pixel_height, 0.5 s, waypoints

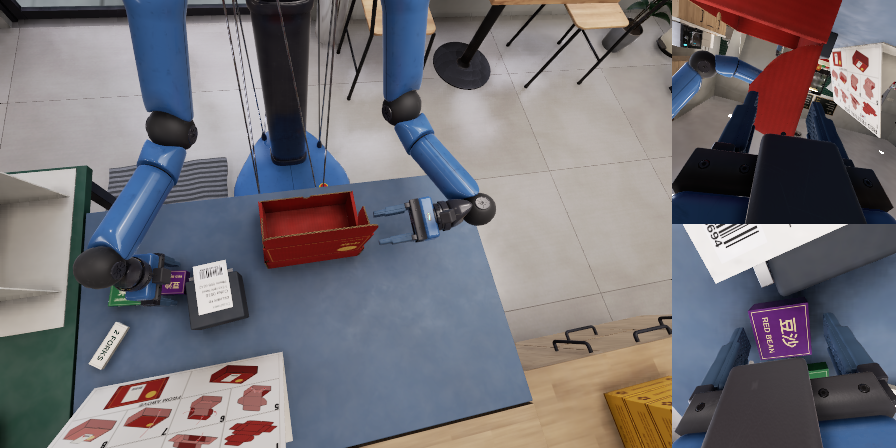R -316 815 105, 17 98 1, 7 0 -100, 84. L 184 678 223, -96 24 -16, 18 11 -98, 56. Base. Camera 843, 11 94 32, 99 -11 0

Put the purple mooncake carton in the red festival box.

R171282022500500500466 L380226165 B500500500
